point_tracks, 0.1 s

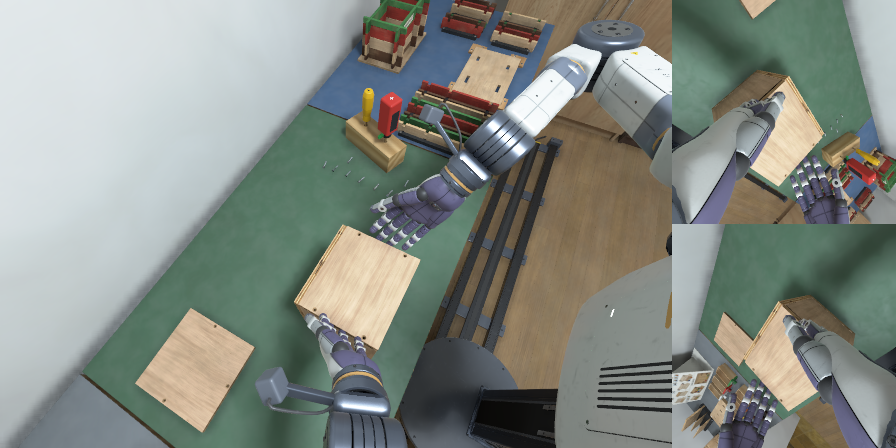R 83 27 529, -64 75 -17, -16 9 98, 31, tips 55 104 74, 27 143 97, 4 156 99, -18 147 96, -40 123 85. L 30 111 486, 31 -75 59, 40 -46 -80, 30, tips 55 -104 75, 26 -141 101, 4 -157 97, -18 -148 93, -40 -123 85. Base. Camera 773, -3 -47 -88
0: (427.1, 187.3, 0.550)
1: (389.7, 238.8, 0.504)
2: (380.1, 239.9, 0.554)
3: (0.055, 0.104, 0.074)
4: (0.027, 0.143, 0.097)
5: (0.004, 0.156, 0.099)
6: (-0.018, 0.147, 0.096)
7: (-0.040, 0.123, 0.085)
10: (329.7, 375.4, 0.416)
11: (362.2, 290.2, 0.466)
12: (347.6, 299.3, 0.506)
13: (0.055, -0.104, 0.075)
14: (0.026, -0.141, 0.101)
15: (0.004, -0.157, 0.097)
16: (-0.018, -0.148, 0.093)
17: (-0.040, -0.123, 0.085)
base: (0.000, 0.000, 0.000)

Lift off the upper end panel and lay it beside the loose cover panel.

0: (428.5, 184.1, 0.537)
1: (390.8, 236.1, 0.489)
2: (380.7, 238.0, 0.537)
4: (0.027, 0.144, 0.097)
5: (0.004, 0.152, 0.104)
6: (-0.018, 0.144, 0.098)
10: (330.2, 373.4, 0.405)
11: (363.5, 286.3, 0.453)
12: (349.5, 294.7, 0.492)
14: (0.027, -0.143, 0.097)
15: (0.003, -0.151, 0.105)
16: (-0.018, -0.142, 0.100)
